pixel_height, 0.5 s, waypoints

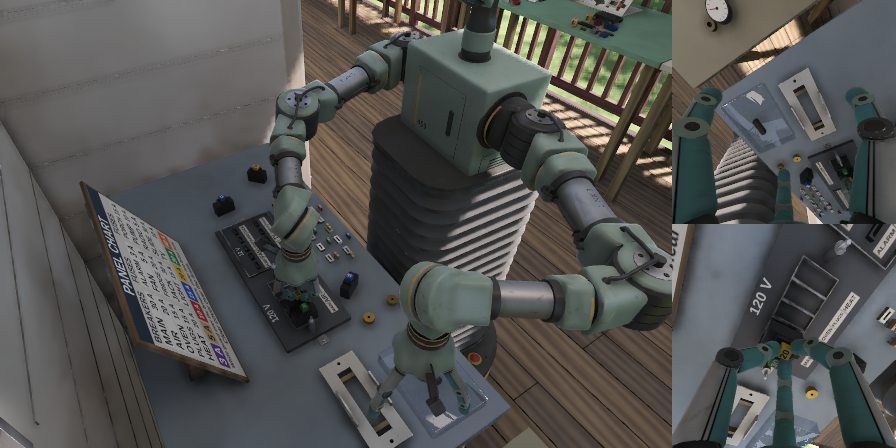R -91 809 623, -5 100 8, 86 0 51, 15, tips 0 -13 146, 15 9 146, -13 9 147. L 126 702 353, 0 100 0, -85 0 -52, 142, tips 0 82 147, 71 -41 147, -71 -41 147. Base. Camera 901, 0 69 72, 100 1 0

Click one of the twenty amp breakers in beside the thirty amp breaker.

R297292092502500505486t501504498i485495493m512494494 L415383198 B500500500
